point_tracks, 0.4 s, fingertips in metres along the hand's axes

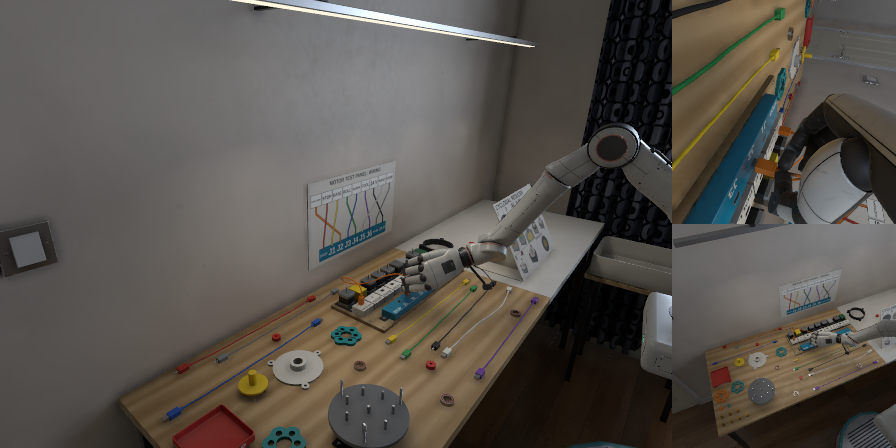R 224 194 1319, -66 28 70, -66 23 -72, 0, tips 24 55 155, 27 77 158, 9 61 105, -14 57 94, -30 55 85. Base. Camera 717, 1 -94 -35
0: (435.1, 275.7, 1.236)
1: (405.9, 281.7, 1.326)
2: (402.6, 283.8, 1.312)
3 thumb: (0.024, 0.055, 0.155)
4 index: (0.027, 0.077, 0.158)
5 middle: (0.009, 0.061, 0.105)
6 ring: (-0.014, 0.057, 0.094)
7 little: (-0.030, 0.055, 0.085)
base: (0.000, 0.000, 0.000)

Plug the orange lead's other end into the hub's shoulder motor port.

0: (435.1, 279.0, 1.240)
1: (406.1, 284.8, 1.331)
2: (402.8, 286.9, 1.317)
3 thumb: (0.025, 0.058, 0.153)
4 index: (0.028, 0.071, 0.155)
5 middle: (0.009, 0.062, 0.101)
6 ring: (-0.014, 0.058, 0.091)
7 little: (-0.030, 0.056, 0.081)
